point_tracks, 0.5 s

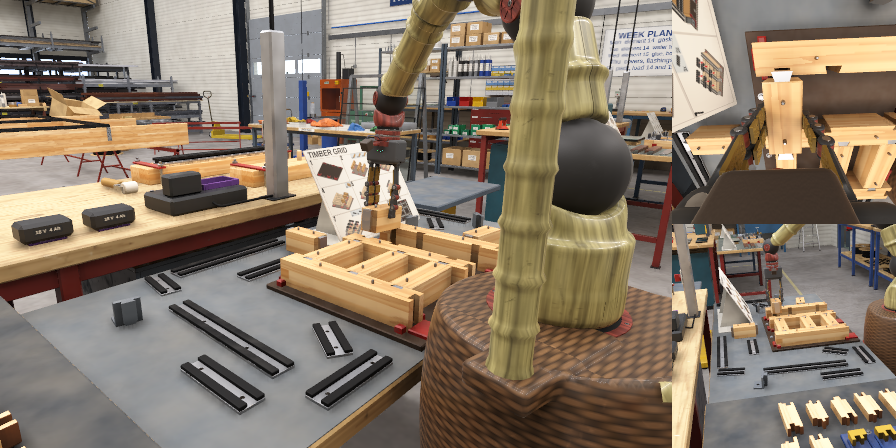R 121 -40 1243, -5 98 21, 75 18 -64, 49. Base. Camera 436, 0 -96 -27
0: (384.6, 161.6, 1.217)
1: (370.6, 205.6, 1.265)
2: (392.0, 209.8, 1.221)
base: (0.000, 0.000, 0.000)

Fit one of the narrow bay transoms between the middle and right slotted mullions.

0: (385.4, 165.4, 1.222)
1: (372.6, 209.4, 1.265)
2: (390.3, 213.1, 1.228)
